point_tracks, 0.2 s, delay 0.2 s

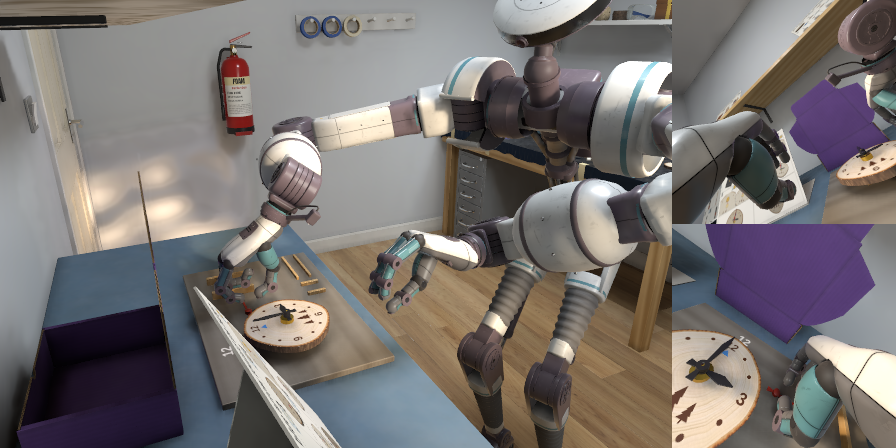R -174 151 1030, 2 93 37, -92 16 -36, 8, tips 24 38 133, 27 79 135, 9 54 93. L 87 118 856, -64 73 -24, 49 63 61, 31, tips 21 -32 153, 30 -83 155, 6 -84 154. Base. Camera 551, -2 -93 -37
0: (243.6, 243.7, 0.986)
1: (255.3, 296.5, 1.035)
2: (241.8, 299.5, 1.025)
3: (0.024, 0.038, 0.133)
4: (0.027, 0.079, 0.135)
5: (0.009, 0.054, 0.093)
10: (429.4, 240.5, 0.885)
11: (393.4, 301.5, 0.871)
12: (380.5, 285.1, 0.840)
13: (0.021, -0.032, 0.153)
14: (0.030, -0.083, 0.155)
15: (0.006, -0.084, 0.154)
base: (0.000, 0.000, 0.000)

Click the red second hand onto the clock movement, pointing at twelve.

0: (242.6, 253.3, 0.986)
1: (254.6, 305.8, 1.035)
2: (240.8, 308.9, 1.025)
10: (429.4, 240.7, 0.885)
11: (393.5, 301.8, 0.871)
12: (380.5, 285.3, 0.840)
14: (0.030, -0.083, 0.154)
15: (0.006, -0.084, 0.155)
